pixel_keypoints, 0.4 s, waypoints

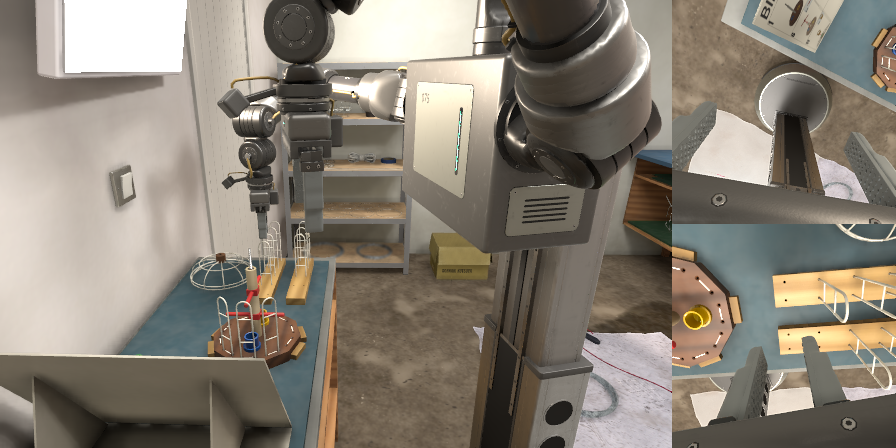R -194 20 1133, 1 94 34, -11 -33 94, 32. L -37 -23 550, 1 94 34, -19 -33 92, 110. Base. Camera 1451, -1 -94 -34

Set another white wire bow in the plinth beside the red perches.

R424459561424525561428515558 L467330499
